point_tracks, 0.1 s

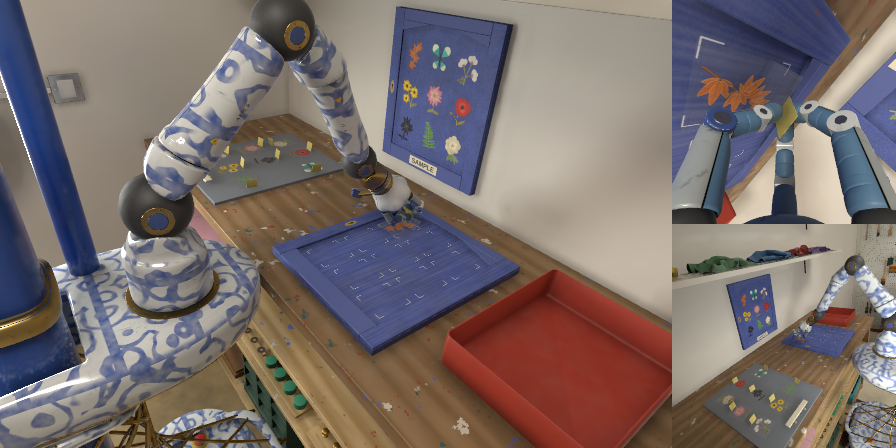R 184 -28 1080, 54 41 73, 60 -80 -1, 3, tips 0 -10 144, 7 5 144, -7 5 144. Base. Camera 593, 3 -85 -53
0: (387.0, 189.4, 0.992)
1: (406.4, 215.3, 1.080)
2: (411.9, 208.1, 1.080)
3: (0.000, -0.010, 0.144)
4: (0.007, 0.005, 0.144)
5: (-0.007, 0.005, 0.144)
base: (0.000, 0.000, 0.000)

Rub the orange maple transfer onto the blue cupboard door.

0: (387.6, 189.2, 0.991)
1: (407.2, 214.8, 1.080)
2: (412.1, 208.3, 1.080)
3: (0.000, -0.009, 0.143)
4: (0.003, 0.002, 0.140)
5: (-0.002, 0.001, 0.140)
